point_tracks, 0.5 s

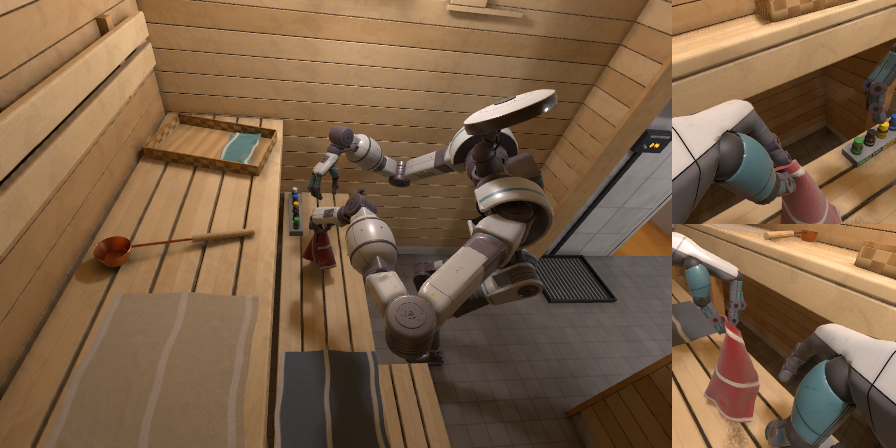R -41 -135 1465, 8 90 43, -82 31 -49, 56, tips 21 20 153, 30 96 155, 6 96 155. L -50 14 1320, -9 44 89, 99 15 2, 0, tips 21 -47 154, 30 -66 156, 6 -64 154. Base. Camera 1230, 11 -71 -69
0: (322.8, 165.1, 1.414)
1: (332.6, 189.7, 1.484)
2: (318.2, 194.3, 1.447)
3: (0.021, 0.020, 0.153)
4: (0.030, 0.096, 0.155)
5: (0.006, 0.096, 0.155)
10: (324.1, 211.9, 1.213)
11: (324.7, 226.8, 1.320)
12: (319.7, 226.1, 1.319)
13: (0.021, -0.047, 0.154)
14: (0.030, -0.066, 0.156)
15: (0.006, -0.064, 0.154)
base: (0.000, 0.000, 0.000)

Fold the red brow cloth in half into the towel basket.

0: (321.5, 168.9, 1.441)
1: (332.4, 194.7, 1.490)
2: (316.7, 197.8, 1.462)
10: (325.0, 209.9, 1.191)
11: (324.6, 228.2, 1.292)
12: (319.5, 227.5, 1.291)
13: (0.022, -0.060, 0.150)
14: (0.029, -0.054, 0.152)
15: (0.006, -0.063, 0.153)
